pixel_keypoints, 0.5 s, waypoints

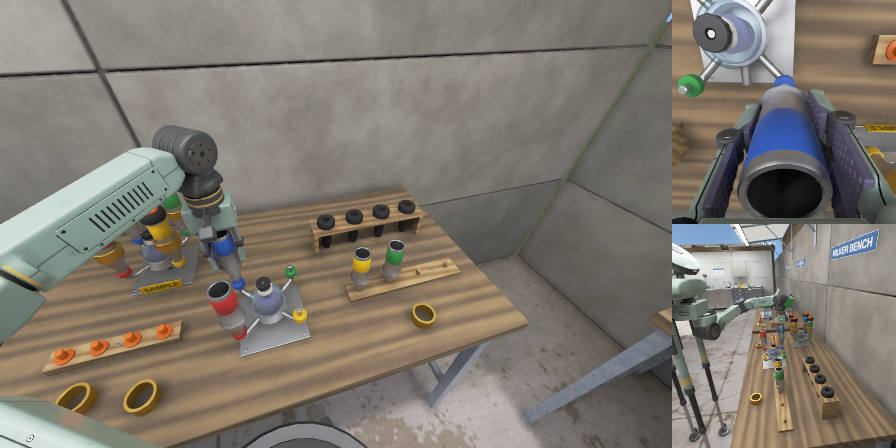R -238 70 568, 0 77 64, -96 19 -22, 40. Base. Head -17 40. Camera 597, 0 -77 -64

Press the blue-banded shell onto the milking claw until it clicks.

R379496530406553524383560528 B500500500
